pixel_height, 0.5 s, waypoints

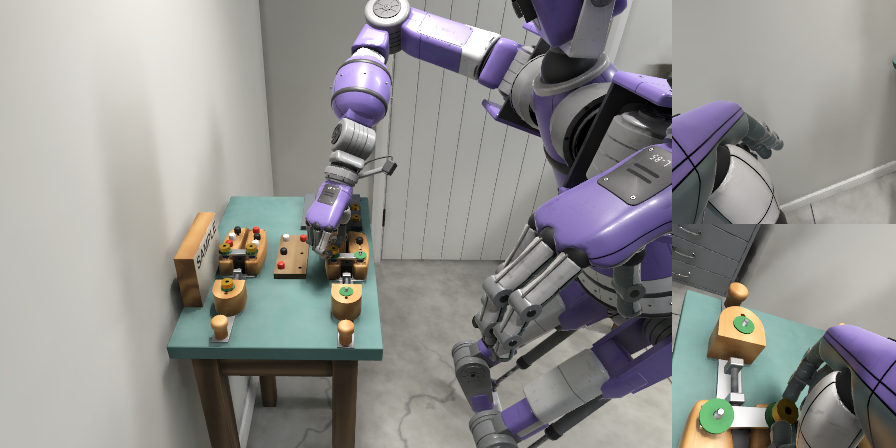R -7 519 736, 0 100 0, -51 0 -86, 9, tips 17 29 106, 18 61 108, 6 43 74, -10 40 66. L 172 241 266, 0 100 0, 99 0 17, 96, tips 15 12 123, 21 -106 124, 4 -106 125, -13 -107 122. Base. Camera 573, 0 52 85, 100 0 0

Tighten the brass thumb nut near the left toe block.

R332253053501578500491t501511496i502491495m500500496r500500496 L559311332 B500500500
